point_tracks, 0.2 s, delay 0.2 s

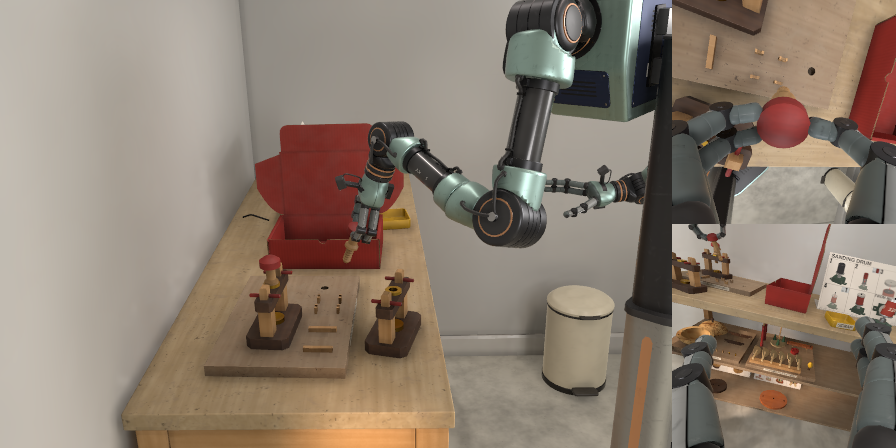R 604 -67 1795, -99 13 -3, -9 -55 83, 126, tips 0 -75 146, 12 74 147, -12 74 147. L 45 19 1442, -28 81 52, -8 -56 82, 36, tips 0 28 129, 12 -26 130, -12 -25 130. Base. Camera 727, -5 -94 -35
0: (600.9, 192.4, 1.798)
1: (568.0, 212.7, 1.735)
2: (547.9, 184.6, 1.855)
3: (0.000, -0.075, 0.146)
4: (0.012, 0.074, 0.147)
5: (-0.012, 0.074, 0.147)
10: (372.4, 185.7, 1.379)
11: (354.2, 224.4, 1.465)
12: (356.9, 239.1, 1.419)
13: (0.000, 0.028, 0.129)
14: (0.012, -0.026, 0.130)
15: (-0.012, -0.025, 0.130)
base: (0.000, 0.000, 0.000)

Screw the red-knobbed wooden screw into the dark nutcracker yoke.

0: (600.9, 192.4, 1.798)
1: (568.0, 212.8, 1.734)
2: (547.9, 184.6, 1.855)
10: (388.0, 177.9, 1.310)
11: (382.1, 229.3, 1.375)
12: (386.1, 237.4, 1.338)
13: (0.000, 0.020, 0.126)
14: (0.012, -0.018, 0.128)
15: (-0.012, -0.018, 0.128)
